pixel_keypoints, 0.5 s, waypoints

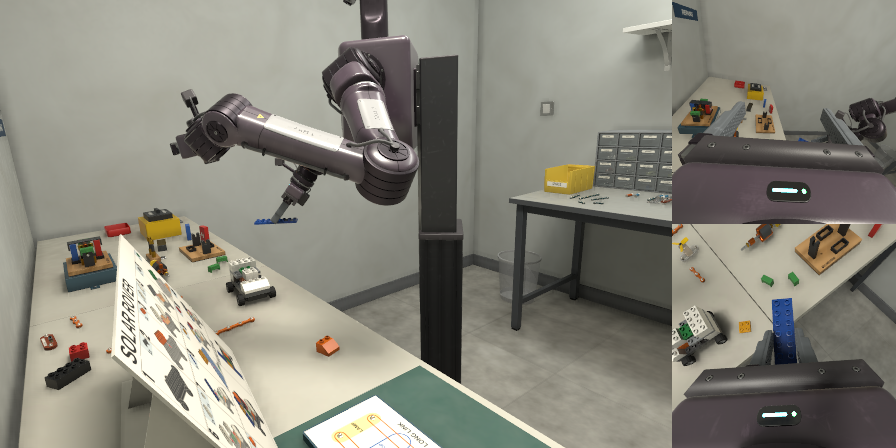R -180 -20 1276, -58 78 22, 2 -25 97, 31. L -305 -187 979, -33 -15 93, 92 -29 28, 110. Base. Camera 1233, -6 -97 -25

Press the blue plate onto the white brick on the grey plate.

R448467405426526387424523364 L370375500396368500340388500 B500500500
